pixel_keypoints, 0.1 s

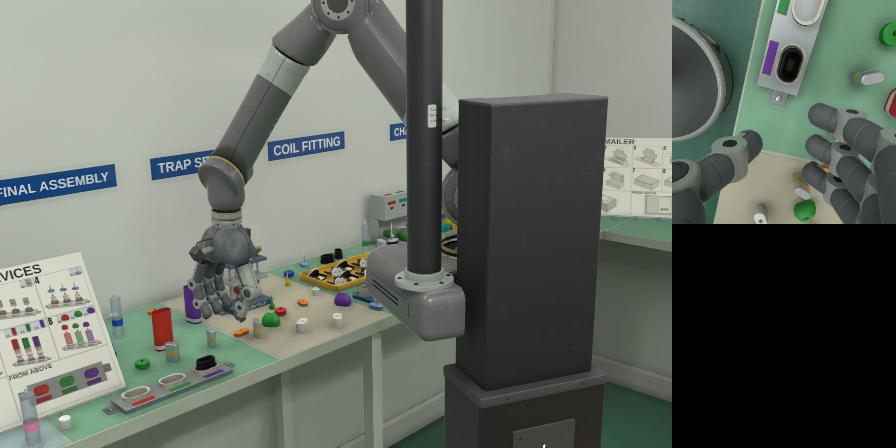R -218 167 1447, -3 96 28, -83 -17 52, 38, tips 0 -32 176, 30 29 178, 0 30 179, -30 29 178. Base. Camera 1434, -3 -97 -24

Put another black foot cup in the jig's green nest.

R395540507409628506384618507t500500500i500500500m500500500r500500500 B500500500
